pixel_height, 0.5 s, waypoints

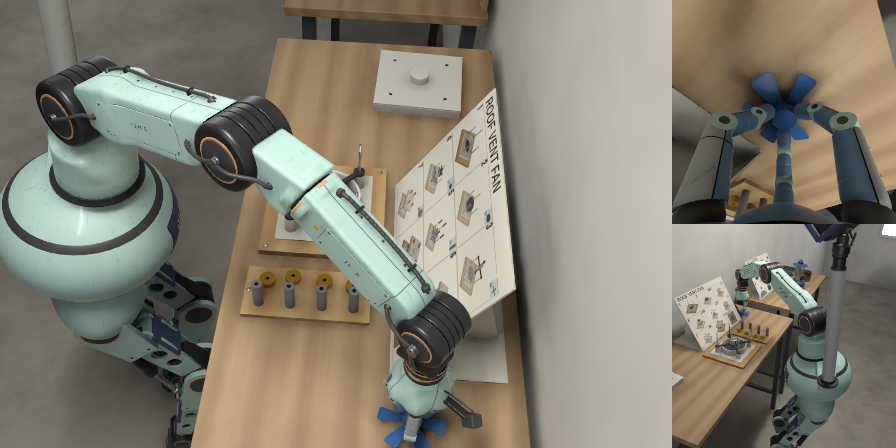R 133 1046 495, -1 100 1, -96 0 -28, 27, tips 0 -21 147, 19 11 147, -19 11 147. Base. Camera 1071, 1 77 64, 100 -1 0

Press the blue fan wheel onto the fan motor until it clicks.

R413414026500500500490t500531480i463479471m537478470
